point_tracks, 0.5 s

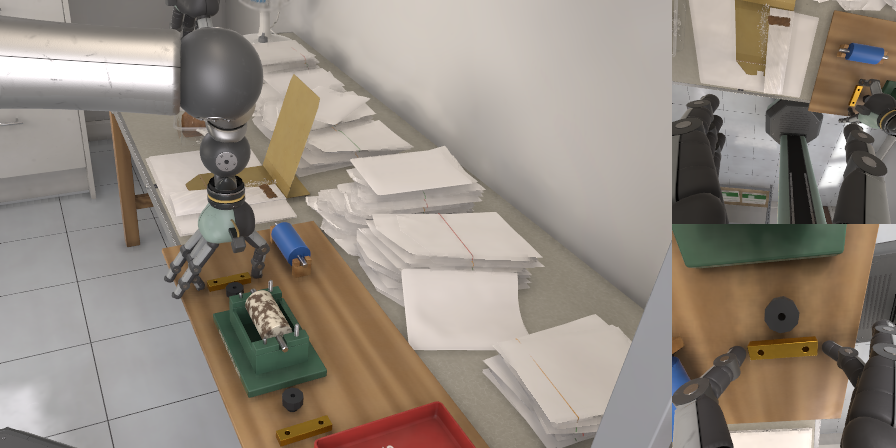R -184 88 1155, -6 85 52, -91 17 -38, 82, tips 0 -51 145, 23 92 138, 0 49 146, -23 94 136. L -243 -292 1206, -6 85 53, 48 49 -73, 126, tips 0 76 145, 23 -74 147, 0 -74 147, -23 -74 147. Base. Camera 726, 6 -85 -53
0: (225.8, 214.3, 1.093)
1: (255.7, 269.0, 1.175)
2: (197.8, 280.7, 1.135)
3: (0.000, -0.051, 0.145)
4: (0.023, 0.092, 0.138)
5: (0.000, 0.049, 0.146)
6: (-0.023, 0.094, 0.136)
10: (195.8, -9.7, 1.143)
11: (212.8, 73.0, 1.153)
12: (185.8, 47.2, 1.259)
13: (0.000, 0.076, 0.145)
14: (0.023, -0.074, 0.147)
15: (0.000, -0.074, 0.147)
16: (-0.023, -0.074, 0.147)
base: (0.000, 0.000, 0.000)

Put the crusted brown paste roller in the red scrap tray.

0: (225.6, 210.0, 1.089)
1: (256.9, 264.9, 1.171)
2: (196.1, 277.0, 1.130)
3: (0.000, -0.053, 0.145)
4: (0.023, 0.103, 0.129)
5: (0.000, 0.051, 0.146)
6: (-0.023, 0.102, 0.130)
10: (195.9, -9.6, 1.143)
11: (212.8, 73.2, 1.153)
12: (185.9, 47.2, 1.259)
